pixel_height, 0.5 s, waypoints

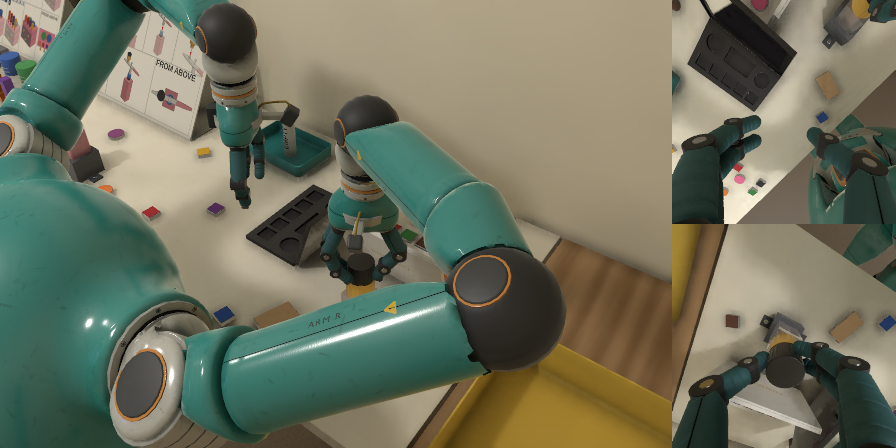R 31 602 579, -1 100 -1, -99 -1 12, 27, tips 0 -23 144, 12 17 145, -12 24 147. L -135 543 704, 1 100 1, -4 1 -100, 50, tips 0 34 146, 12 -33 147, -12 -33 146. Base. Camera 731, -1 66 75, 100 1 0

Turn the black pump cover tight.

R361269129500501500510t500494500i500505500m500505500 L248182188500500500501t500500500i500500500m500500500 B500500500
